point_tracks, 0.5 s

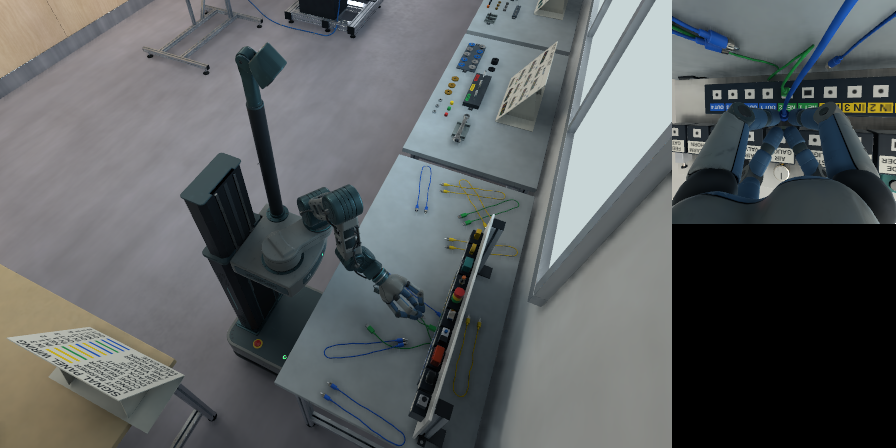R 279 298 1353, 73 68 -1, 65 -70 -29, 13, tips 0 -19 157, 20 0 157, 0 13 154, -14 0 154. Base. Camera 1385, -1 -59 -81
0: (391.3, 286.7, 1.354)
1: (413.9, 314.0, 1.357)
2: (420.8, 307.7, 1.348)
3: (0.000, -0.019, 0.157)
4: (0.020, 0.000, 0.157)
5: (0.000, 0.013, 0.154)
6: (-0.014, 0.000, 0.154)
base: (0.000, 0.000, 0.000)

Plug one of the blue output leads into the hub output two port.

0: (394.9, 300.4, 1.346)
1: (423.0, 321.2, 1.354)
2: (426.5, 316.6, 1.349)
3: (0.000, -0.015, 0.155)
4: (0.013, 0.000, 0.154)
5: (0.000, 0.014, 0.155)
6: (-0.014, 0.000, 0.155)
